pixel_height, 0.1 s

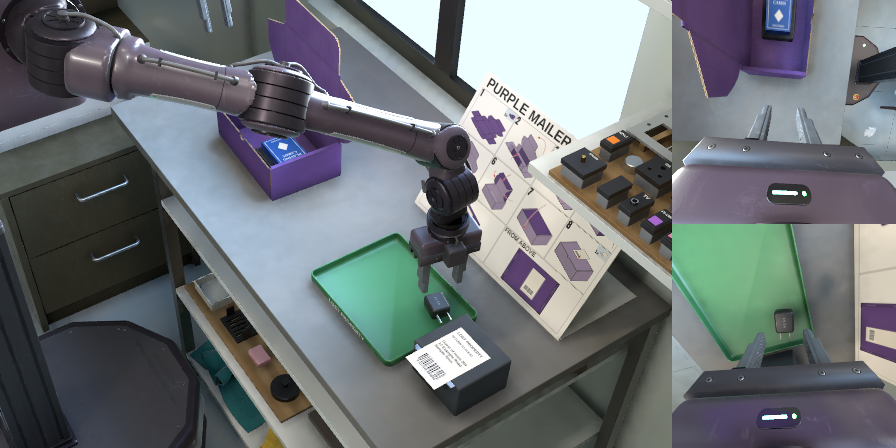R 190 1195 1101, 0 100 0, 93 0 36, 54. L -237 1061 1698, 15 95 -26, -86 0 -51, 35. Base. Camera 1282, 1 69 72, 100 -1 0

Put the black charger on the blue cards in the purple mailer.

R438286066500501500500 L217022220 B500500500
